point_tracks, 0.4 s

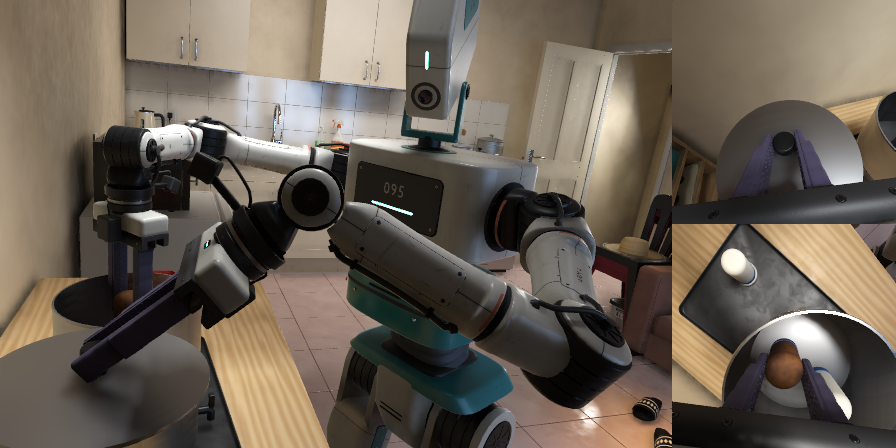R -332 136 813, -10 96 25, 81 22 -54, 48. L -233 126 490, -81 58 0, -19 -27 94, 31. Base. Camera 585, 10 -96 -25
0: (129.0, 236.0, 0.783)
1: (116.8, 300.6, 0.832)
2: (141.9, 313.9, 0.795)
10: (195.9, 281.0, 0.490)
11: (101.7, 340.2, 0.514)
12: (88.4, 366.9, 0.466)
base: (0.000, 0.000, 0.000)

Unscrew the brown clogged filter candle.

0: (129.1, 235.9, 0.783)
1: (109.4, 307.6, 0.804)
2: (148.4, 306.4, 0.823)
10: (196.5, 280.3, 0.490)
11: (98.5, 346.8, 0.500)
12: (93.2, 357.5, 0.480)
